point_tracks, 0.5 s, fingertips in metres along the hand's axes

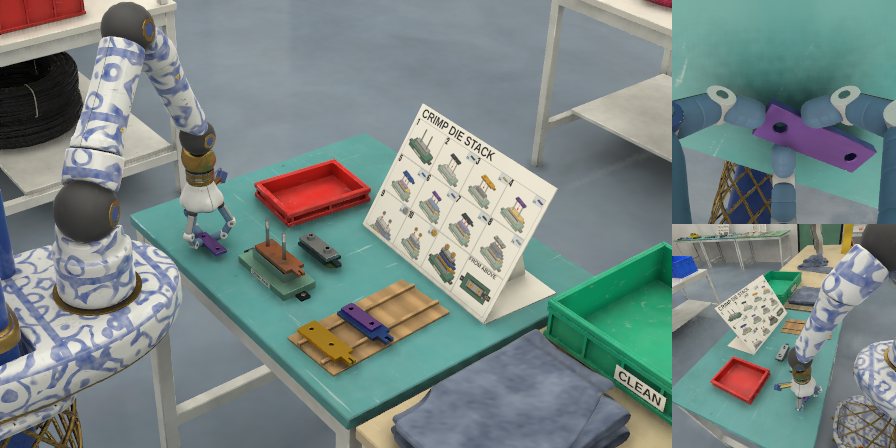R -286 37 2260, -1 86 51, 60 41 -69, 28, tips 0 -22 131, 19 11 131, -19 11 131. Base. Camera 1279, 1 -84 -55
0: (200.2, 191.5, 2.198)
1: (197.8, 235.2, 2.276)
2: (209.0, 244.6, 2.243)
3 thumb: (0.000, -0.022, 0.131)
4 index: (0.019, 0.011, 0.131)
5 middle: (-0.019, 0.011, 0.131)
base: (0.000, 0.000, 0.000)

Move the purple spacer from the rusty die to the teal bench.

0: (200.7, 194.2, 2.202)
1: (200.1, 239.1, 2.274)
2: (207.8, 245.6, 2.252)
3 thumb: (0.000, -0.016, 0.128)
4 index: (0.003, 0.005, 0.121)
5 middle: (-0.003, 0.005, 0.121)
